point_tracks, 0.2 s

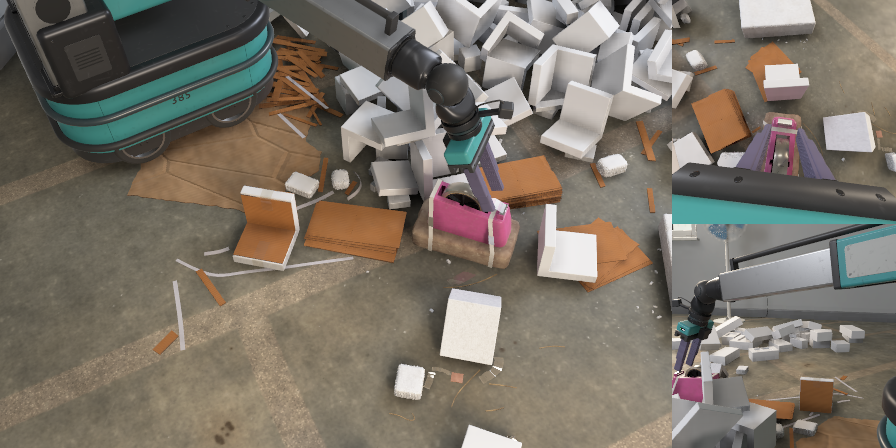R 303 -56 1438, 41 69 59, -41 72 -55, 46. Camera 1257, -6 -63 -78
0: (472.2, 147.8, 1.367)
1: (495.9, 182.3, 1.456)
2: (485.8, 206.3, 1.420)

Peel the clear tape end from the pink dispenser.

0: (471.3, 153.9, 1.379)
1: (497.0, 187.5, 1.466)
2: (487.0, 211.5, 1.430)
